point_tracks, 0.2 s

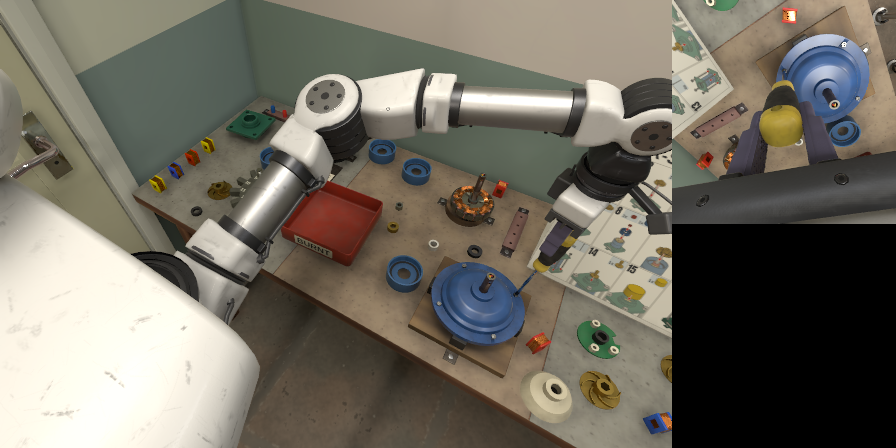R 340 25 585, 0 63 77, -76 51 -41, 30. Base. Camera 1499, -1 -63 -77
0: (596.9, 184.2, 0.492)
1: (563.3, 231.2, 0.595)
2: (546.7, 248.0, 0.575)
base: (0.000, 0.000, 0.000)

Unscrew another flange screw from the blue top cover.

0: (595.5, 186.6, 0.495)
1: (553.6, 231.3, 0.600)
2: (554.0, 251.1, 0.576)
